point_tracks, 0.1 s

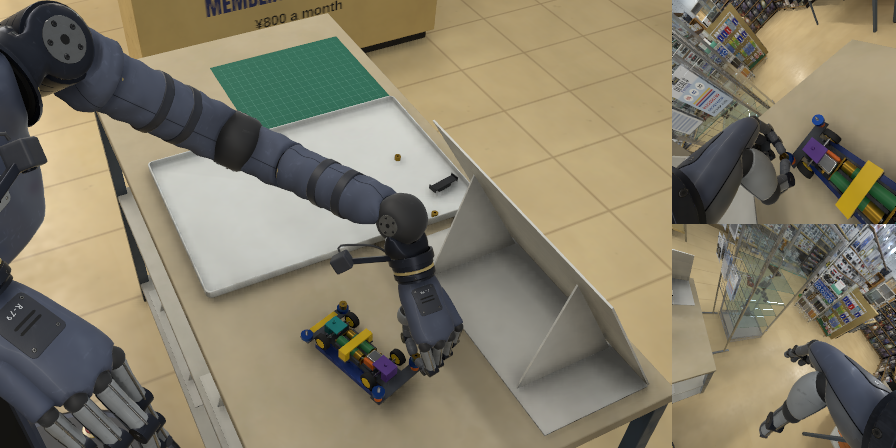R -190 149 623, 0 71 70, 90 30 -30, 96, tips 15 -12 123, 21 106 124, 4 106 125, -13 107 122, -28 104 102. L 121 203 1172, 0 71 70, -40 -64 65, 1, tips 18 -35 107, 18 -58 108, 6 -44 73, -10 -42 64, -22 -40 59. Base. Camera 1010, 0 -71 -70
0: (55.6, 315.5, 0.539)
1: (34.8, 385.4, 0.640)
2: (154.6, 440.1, 0.605)
3: (0.015, -0.012, 0.123)
4: (0.021, 0.106, 0.124)
5: (0.004, 0.106, 0.125)
6: (-0.013, 0.107, 0.122)
7: (-0.028, 0.104, 0.102)
10: (422.8, 308.3, 1.088)
11: (413.3, 354.7, 1.179)
12: (420.0, 365.4, 1.165)
13: (0.018, -0.035, 0.107)
14: (0.018, -0.058, 0.108)
15: (0.006, -0.044, 0.073)
16: (-0.010, -0.042, 0.064)
17: (-0.022, -0.040, 0.059)
base: (0.000, 0.000, 0.000)

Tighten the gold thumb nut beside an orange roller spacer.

0: (55.7, 315.7, 0.539)
1: (34.9, 385.6, 0.640)
2: (154.7, 440.3, 0.605)
10: (422.8, 308.5, 1.088)
11: (413.4, 355.1, 1.179)
12: (419.8, 365.3, 1.166)
13: (0.016, -0.043, 0.103)
14: (0.021, -0.050, 0.104)
15: (0.006, -0.044, 0.072)
16: (-0.010, -0.042, 0.063)
